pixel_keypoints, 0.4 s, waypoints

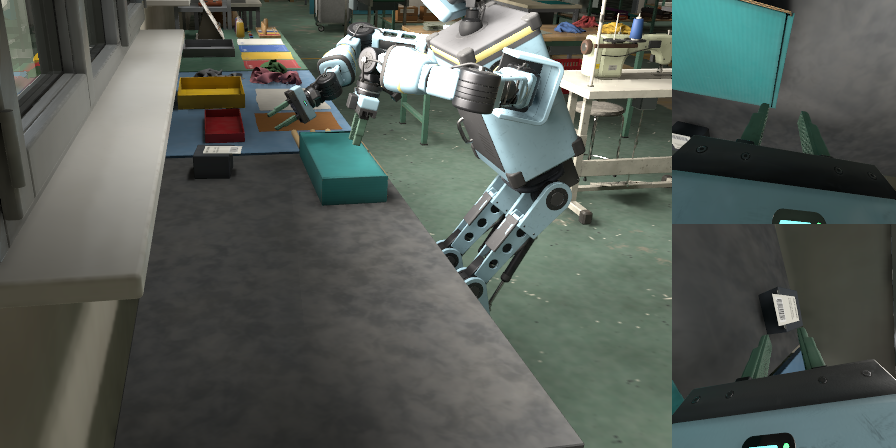R -191 -324 2153, -81 55 -18, -46 -80 -39, 37. L 52 -230 1840, -25 91 34, 16 39 -91, 42. Base. Camera 710, 2 -92 -40

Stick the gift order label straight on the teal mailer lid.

R459327510432365504425345503 L530306500 B500500500
